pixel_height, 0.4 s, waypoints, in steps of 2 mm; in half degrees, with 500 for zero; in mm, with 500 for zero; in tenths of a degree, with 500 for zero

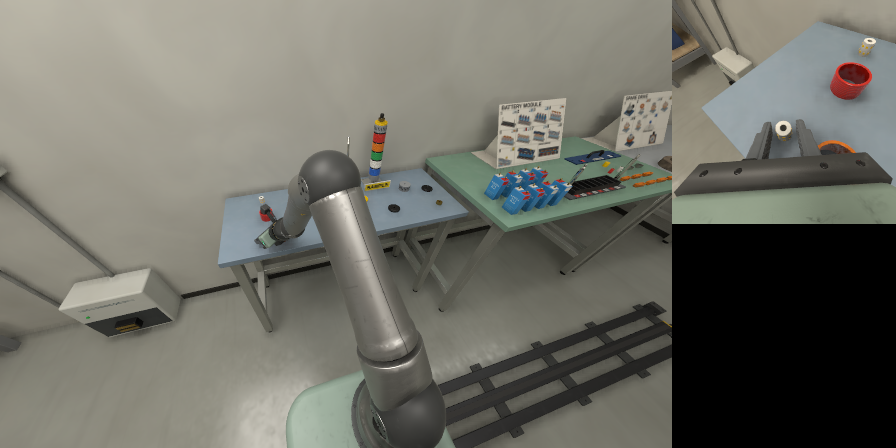R -283 627 580, -67 64 37, 49 1 87, 33. Base. Camera 1395, 0 69 72, 100 0 0

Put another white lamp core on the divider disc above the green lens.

R260238380500500500500
